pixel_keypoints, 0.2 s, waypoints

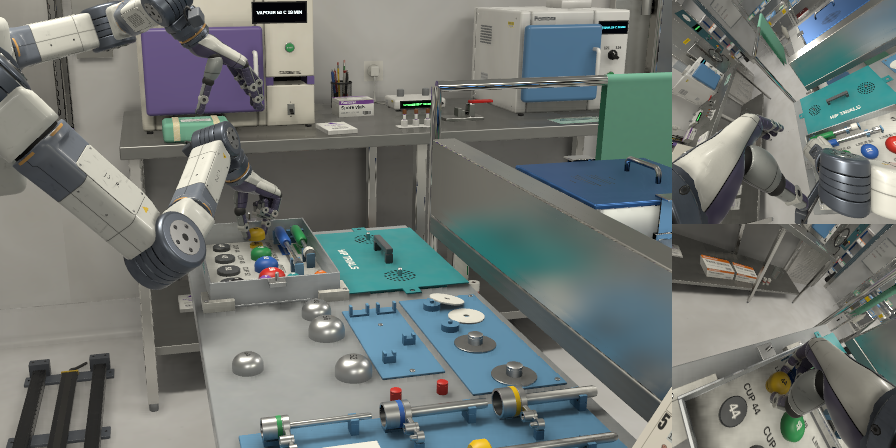R -161 13 1643, 0 96 29, 67 -22 71, 19, tips 15 23 124, 15 68 125, 7 45 63, -10 43 56, -22 42 51. L -202 -225 1552, 1 96 29, -88 14 -45, 96, tips 15 12 123, 21 -106 124, 4 -106 125, -13 -107 122, -28 -104 102. Base. Camera 526, -1 -96 -29

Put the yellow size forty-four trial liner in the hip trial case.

R418425500415512503424509497t501512498i502489497m500500501r500500500l501500501 L391227500365326500422319500
